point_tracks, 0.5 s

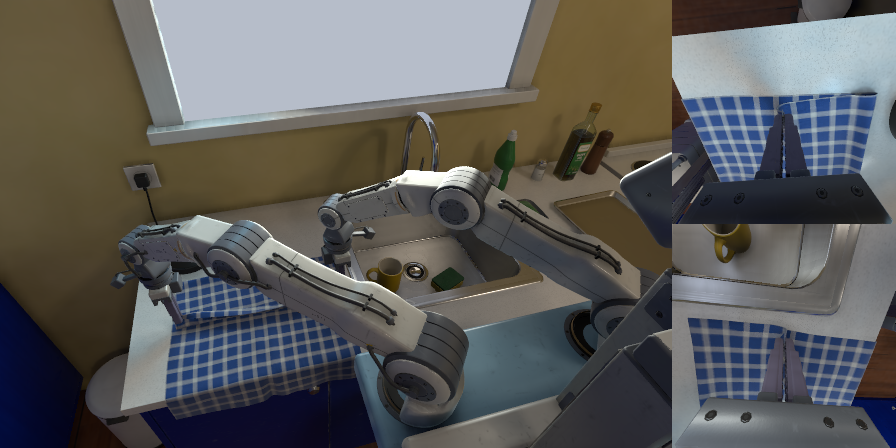R 14 160 1052, 6 77 64, 26 60 -75, 3. L -389 228 973, 5 76 65, -26 -62 74, 3. Camera 1783, 1 -74 -67
0: (337.8, 250.4, 0.975)
1: (339.0, 280.2, 1.060)
2: (341.3, 286.3, 1.043)
10: (160.3, 283.6, 0.895)
11: (176.8, 312.3, 0.981)
12: (176.4, 319.6, 0.964)

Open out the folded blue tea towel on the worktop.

0: (339.6, 266.5, 0.972)
1: (337.4, 291.7, 1.065)
2: (341.2, 303.0, 1.037)
10: (158.6, 305.2, 0.884)
11: (173.8, 328.7, 0.978)
12: (173.2, 342.1, 0.950)
